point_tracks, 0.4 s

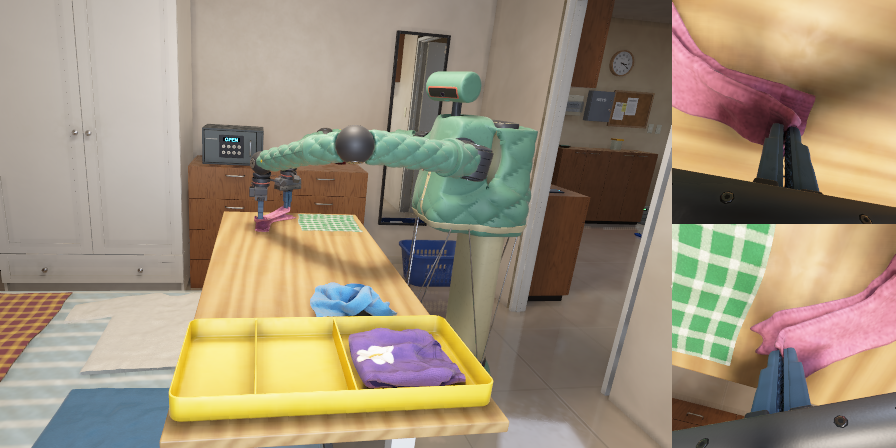R -213 -81 1995, -7 96 27, -74 13 -66, 3. L -297 -33 1801, -7 96 27, 15 28 -95, 4. Base. Camera 546, 7 -96 -28
0: (287.3, 177.1, 1.962)
1: (288.2, 204.0, 2.002)
2: (283.9, 204.6, 1.987)
10: (260.3, 184.7, 1.769)
11: (259.4, 215.5, 1.790)
12: (259.5, 213.9, 1.813)
base: (0.000, 0.000, 0.000)

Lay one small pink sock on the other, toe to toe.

0: (288.6, 184.4, 1.968)
1: (289.6, 211.1, 2.008)
2: (285.2, 211.8, 1.992)
10: (261.7, 192.6, 1.774)
11: (260.9, 223.3, 1.795)
12: (260.9, 221.5, 1.819)
